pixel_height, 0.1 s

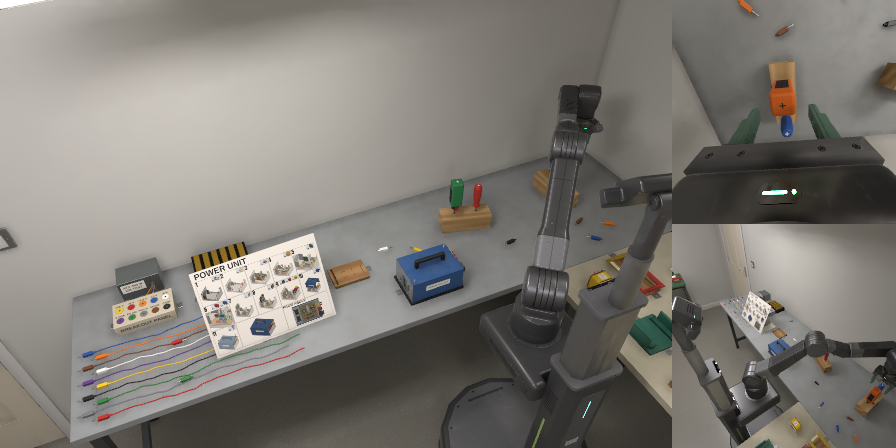R 810 1211 1671, -1 100 0, -94 -1 -34, 69. Base. Camera 1470, -5 67 74, 100 8 0

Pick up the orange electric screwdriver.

R572154236500501499494 B500500500
